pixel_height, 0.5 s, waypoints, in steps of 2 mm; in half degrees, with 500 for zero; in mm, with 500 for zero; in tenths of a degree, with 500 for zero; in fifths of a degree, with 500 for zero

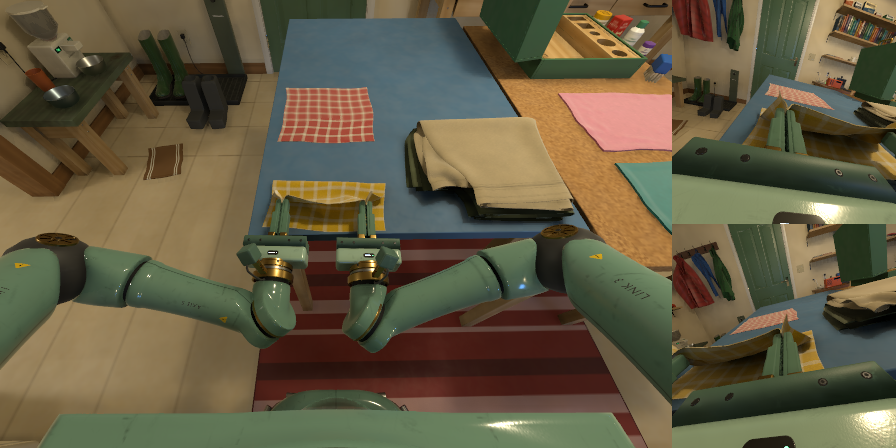R 58 417 304, 2 -9 100, 100 0 -2, 2. L -106 417 309, 2 -9 100, 100 -1 -2, 2. Base. Head 0 57. Camera 1236, 0 84 54, 100 0 0

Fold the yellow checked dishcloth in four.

R365211408513499499498 L282209407513501500498 B500500500
